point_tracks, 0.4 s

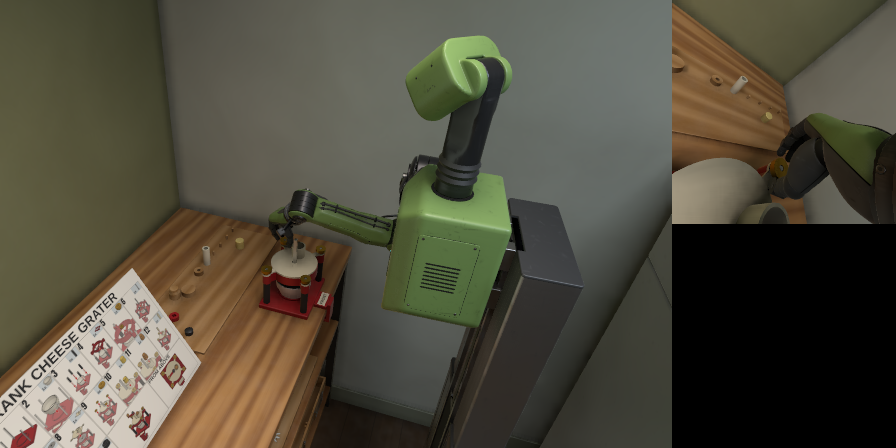R -153 45 1437, 7 69 72, -69 -49 54, 34, tips 19 22 125, 24 71 126, 6 71 126, -10 40 65. Base. Camera 1849, 9 -83 -56
0: (277.1, 209.4, 1.351)
1: (289.3, 242.6, 1.422)
2: (278.0, 233.5, 1.451)
3: (0.019, 0.022, 0.125)
4: (0.024, 0.071, 0.126)
5: (0.006, 0.071, 0.126)
6: (-0.010, 0.040, 0.065)
base: (0.000, 0.000, 0.000)

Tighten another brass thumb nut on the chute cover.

0: (277.0, 211.5, 1.347)
1: (288.1, 243.8, 1.421)
2: (279.6, 237.1, 1.443)
3: (0.015, 0.029, 0.124)
4: (0.024, 0.062, 0.126)
5: (0.006, 0.065, 0.125)
6: (-0.010, 0.040, 0.066)
